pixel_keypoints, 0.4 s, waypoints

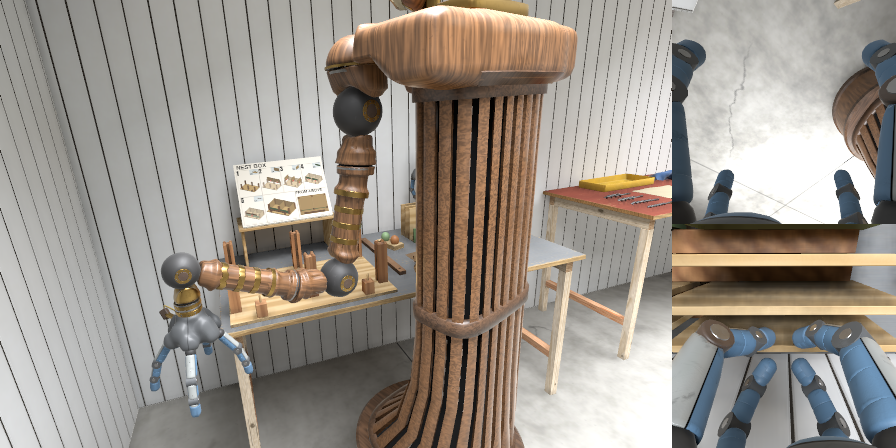R 469 -135 1990, 7 95 29, -88 -8 46, 33, tips 0 -26 179, 26 0 179, 0 26 179, -26 0 179. L -328 373 913, 6 95 29, -20 -28 94, 195, tips 0 110 179, 110 0 179, 0 -110 179, -110 0 179. Base. Camera 683, -7 -95 -30

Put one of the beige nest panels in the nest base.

R586431502592464500580464503t500500500i500500500m500500500r500500500 L358661500372686500360773500
